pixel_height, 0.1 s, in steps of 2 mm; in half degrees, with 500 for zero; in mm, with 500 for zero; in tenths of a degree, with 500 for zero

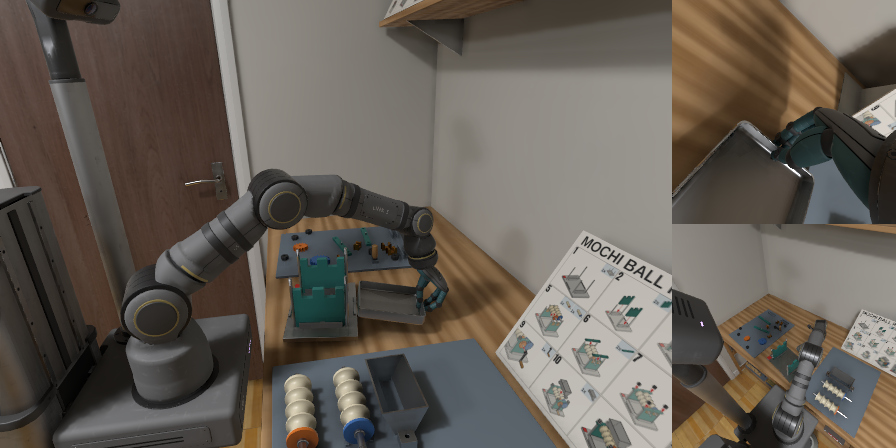R 176 523 787, -39 92 5, 91 39 -14, 0, tips 12 34 104, 21 43 105, 6 45 105. Base. Camera 1391, -2 37 93, 100 5 0

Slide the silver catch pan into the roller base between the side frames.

R418294437500493498500t505533480i495486493m498483489 B500500500
